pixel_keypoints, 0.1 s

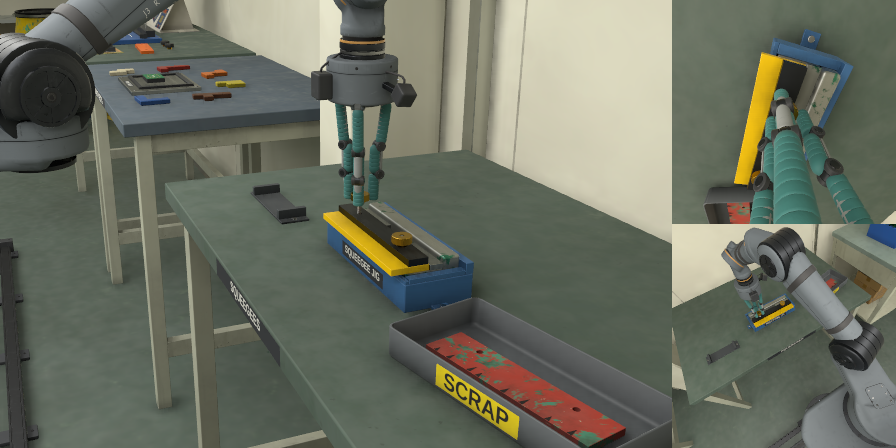R 36 -47 1187, 0 94 35, 16 -34 93, 25. Base. Camera 467, 0 -94 -35

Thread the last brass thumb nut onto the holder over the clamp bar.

R523338502521462505524452498 B500500500
